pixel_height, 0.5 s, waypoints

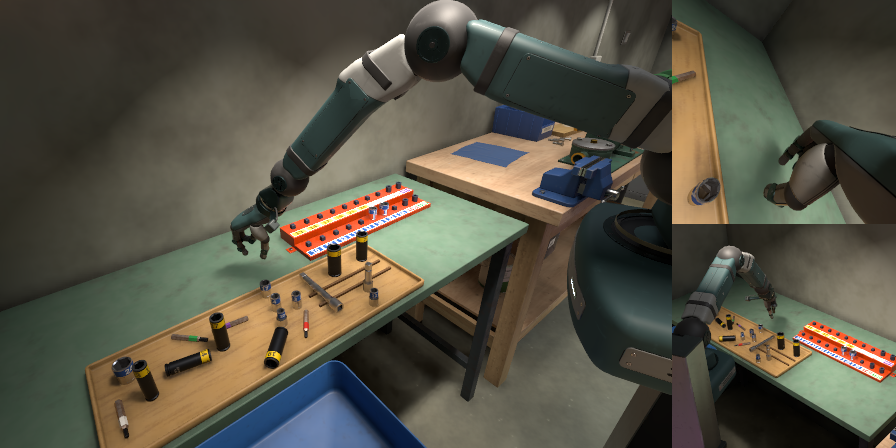R -206 471 709, 2 99 11, -95 -2 31, 19, tips 15 23 125, 16 71 126, 6 43 74. Base. Camera 554, -1 49 87, 100 3 0

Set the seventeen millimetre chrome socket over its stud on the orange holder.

R260268074520468495501t500500500i500500500m500501499
